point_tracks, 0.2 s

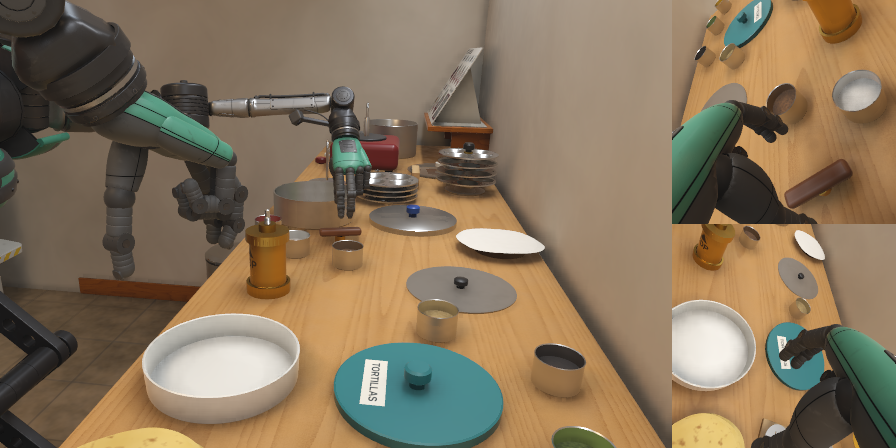R -136 18 447, -3 95 31, 62 -23 75, 80, tips 15 -1 124, 24 95 125, 6 95 125, -10 40 66, -21 39 59. L 12 -40 1093, -1 95 31, -15 -31 94, 86, tips 15 4 124, 24 -98 126, 6 -98 125, -10 -40 66, -21 -39 60. Base. Camera 384, 2 -95 -31
0: (164.3, 100.0, 0.410)
1: (120.0, 261.1, 0.409)
2: (220.9, 230.6, 0.484)
3: (0.015, -0.001, 0.124)
4: (0.024, 0.095, 0.125)
5: (0.006, 0.095, 0.125)
6: (-0.010, 0.040, 0.066)
7: (-0.021, 0.039, 0.059)
10: (341.7, 146.1, 1.056)
11: (336.8, 197.0, 1.143)
12: (344.8, 210.9, 1.043)
13: (0.015, 0.004, 0.124)
14: (0.024, -0.098, 0.126)
15: (0.006, -0.098, 0.125)
16: (-0.010, -0.040, 0.066)
17: (-0.021, -0.039, 0.060)
base: (0.000, 0.000, 0.000)

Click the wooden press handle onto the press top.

0: (164.5, 100.2, 0.410)
1: (120.1, 261.2, 0.409)
2: (221.1, 230.7, 0.485)
3: (0.014, -0.001, 0.125)
6: (-0.010, 0.041, 0.066)
10: (341.5, 156.3, 1.067)
11: (337.4, 207.4, 1.143)
12: (343.6, 218.9, 1.064)
13: (0.015, -0.009, 0.124)
14: (0.024, -0.087, 0.126)
15: (0.006, -0.086, 0.125)
16: (-0.010, -0.040, 0.065)
